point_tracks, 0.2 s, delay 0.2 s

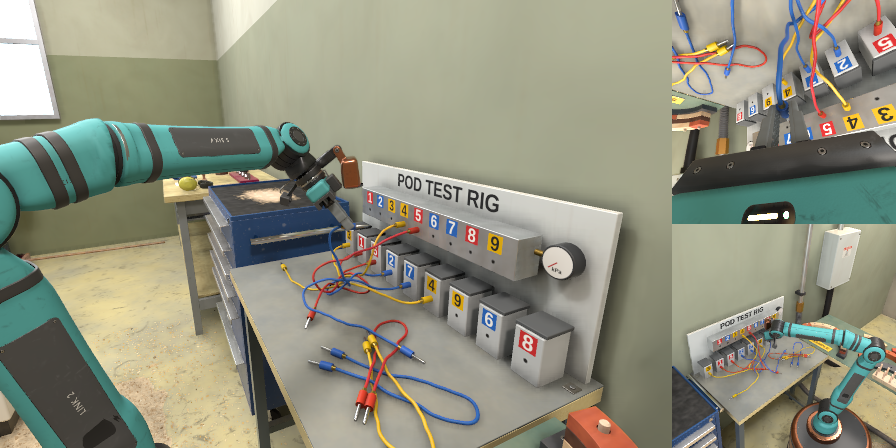R 27 -1 870, 62 76 21, 1 -28 96, 14. Camera 479, -2 -96 -28
0: (314.2, 182.4, 0.844)
1: (346.8, 224.6, 0.853)
2: (346.5, 220.5, 0.886)

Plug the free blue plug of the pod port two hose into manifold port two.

0: (314.8, 174.0, 0.935)
1: (343.2, 209.4, 0.977)
2: (340.4, 207.7, 0.995)
